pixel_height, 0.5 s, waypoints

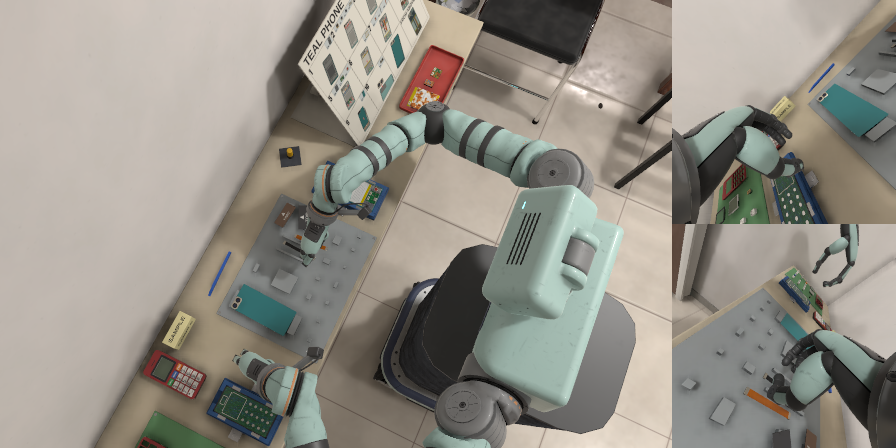R -50 1217 309, -1 100 -3, -53 -3 -85, 8, tips 15 25 90, 15 54 92, 5 37 62. L -152 1138 58, 0 100 0, 91 0 -42, 30, tips 12 -18 104, 20 -61 105, 5 -61 105. Base. Camera 1257, 0 96 29, 100 0 0

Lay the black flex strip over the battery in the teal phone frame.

R312258000500499501499t501500500i500500500m500500500 L259365119500500500501t500500500i500499500m500500500 B500500500
